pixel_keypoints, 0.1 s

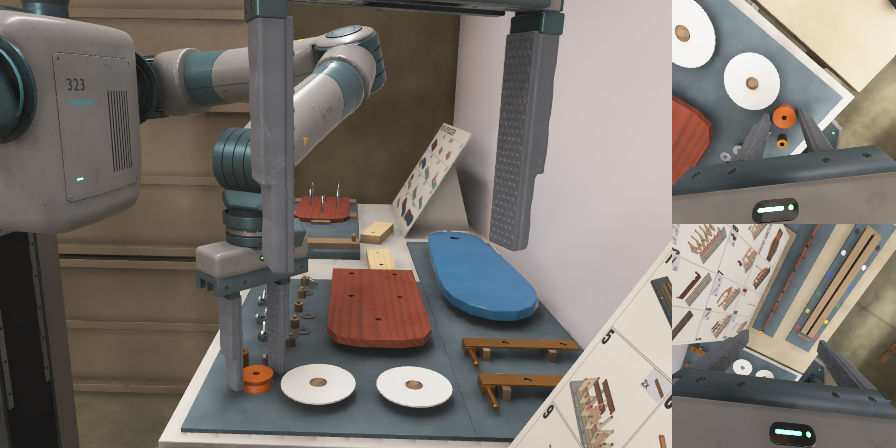R 37 6 300, -2 97 24, -94 7 -33, 128. L -98 180 676, -2 97 24, -72 16 -67, 52. Base. Camera 360, 2 -97 -24

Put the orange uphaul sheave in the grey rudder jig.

R576166501 L418584502395735502443706502 B500500500
